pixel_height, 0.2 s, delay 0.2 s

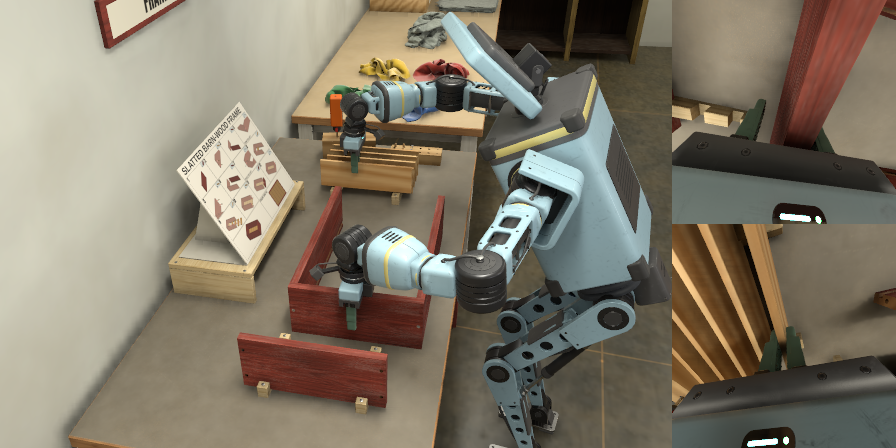R 26 1009 1863, 0 100 1, -24 1 -97, 8. L 7 1045 1196, -1 100 0, 22 0 97, 50. Base. Camera 1117, -2 55 84, 100 3 0

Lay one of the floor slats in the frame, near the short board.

R360157156479500505492 L354291140502500500540
